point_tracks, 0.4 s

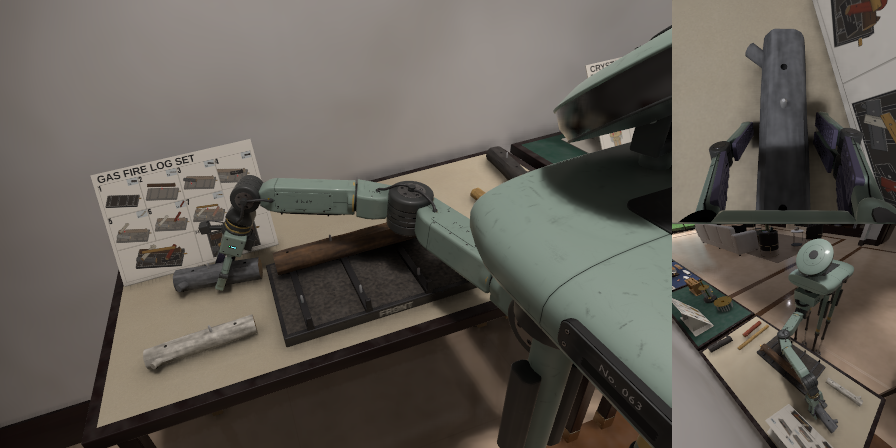R -289 125 1091, -37 79 49, -10 -56 82, 76. Base. Camera 711, -12 -82 -57
0: (233.4, 235.8, 1.032)
1: (219.3, 285.1, 1.052)
2: (223.9, 260.3, 1.131)
base: (0.000, 0.000, 0.000)

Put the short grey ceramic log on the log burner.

0: (233.3, 235.7, 1.032)
1: (220.1, 280.1, 1.066)
2: (223.0, 264.6, 1.116)
